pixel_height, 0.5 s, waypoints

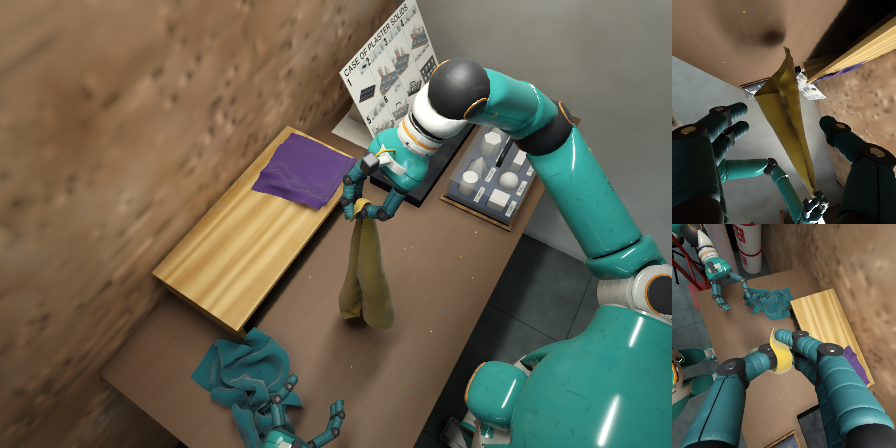R 10 584 373, -53 83 -19, -60 -21 77, 0, tips 0 -2 143, 12 -2 145, -12 1 146. L -74 901 160, 34 32 88, -83 -35 45, 80, tips 0 49 145, 12 -48 147, -12 -48 147. Base. Camera 1121, -3 86 51, 100 4 0

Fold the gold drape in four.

R356206545479532494500t500519488i500485491m500481489 L314392214500500500501t500500500i500500500m500500499 B500500500
